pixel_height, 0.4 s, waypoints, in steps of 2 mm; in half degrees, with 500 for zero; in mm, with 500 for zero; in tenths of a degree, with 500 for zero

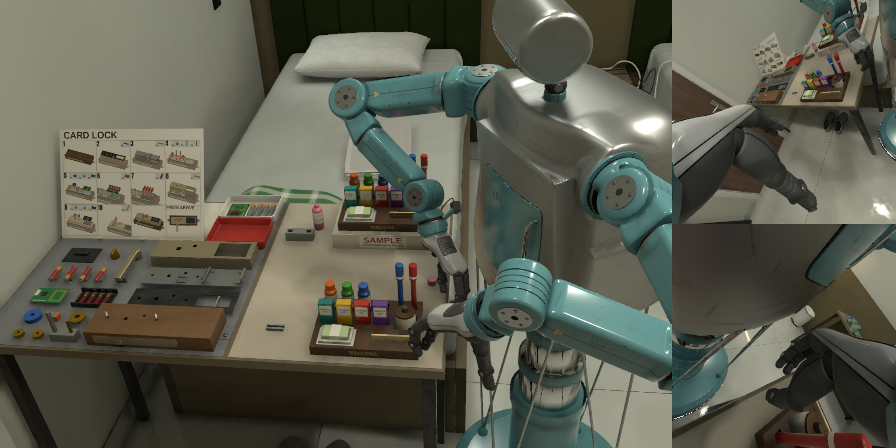R 159 982 1167, -7 100 -4, 41 0 -91, 33, tips 15 23 124, 24 71 126, 6 71 125. L 107 753 737, -1 100 0, 72 1 -69, 96, tips 15 12 123, 21 -106 124, 4 -106 125. Base. Camera 1854, -5 55 83, 100 9 0

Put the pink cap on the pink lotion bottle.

R438274424505464493499t500500500i500500500m500500500 L453362551500500500500
